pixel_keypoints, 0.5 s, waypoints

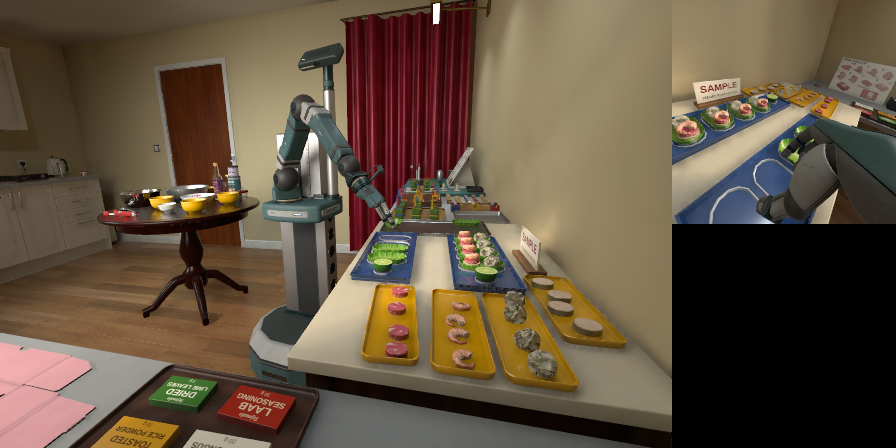R 171 -5 1037, 54 82 20, 3 22 -97, 41, tips 15 8 124, 15 85 126, 6 43 74. Base. Camera 314, -4 -97 -23

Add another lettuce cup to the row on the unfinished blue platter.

R551434596549481604563486610t500500500i500501499m500500499 B500500500
